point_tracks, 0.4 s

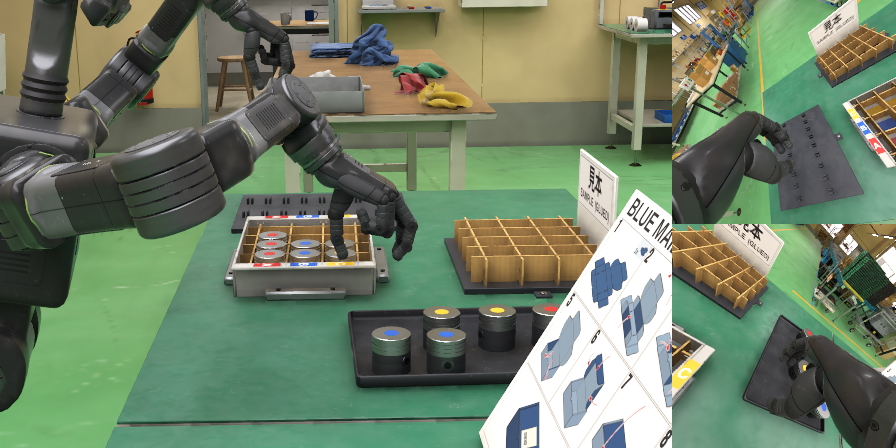R 46 34 1375, 4 96 26, 100 -3 -4, 58, tips 15 10 124, 24 83 125, 6 84 125, -10 40 66, -21 39 60. L -123 -258 1870, 2 97 25, -99 6 -16, 13, tips 15 -32 124, 23 -61 125, 6 -61 125, -10 -40 65, -21 -39 60. Base. Camera 486, -2 -97 -26
0: (365.9, 160.5, 1.344)
1: (339.9, 249.2, 1.377)
2: (398.3, 247.3, 1.374)
3: (0.015, 0.010, 0.124)
4: (0.024, 0.083, 0.125)
5: (0.006, 0.084, 0.125)
6: (-0.010, 0.040, 0.066)
7: (-0.021, 0.039, 0.060)
10: (265.5, 14.2, 1.839)
11: (258.5, 81.7, 1.867)
12: (276.8, 81.0, 1.872)
13: (0.015, -0.032, 0.124)
14: (0.023, -0.061, 0.125)
15: (0.006, -0.061, 0.125)
16: (-0.010, -0.040, 0.065)
17: (-0.021, -0.039, 0.060)
base: (0.000, 0.000, 0.000)

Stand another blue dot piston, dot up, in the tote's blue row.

0: (407.5, 175.0, 1.254)
1: (379.0, 267.4, 1.295)
2: (440.2, 270.5, 1.273)
3: (0.015, 0.011, 0.124)
5: (0.006, 0.083, 0.125)
7: (-0.022, 0.039, 0.059)
10: (265.6, 14.3, 1.839)
11: (258.5, 81.8, 1.867)
12: (276.8, 81.1, 1.872)
13: (0.015, -0.033, 0.124)
16: (-0.010, -0.040, 0.066)
17: (-0.021, -0.039, 0.059)
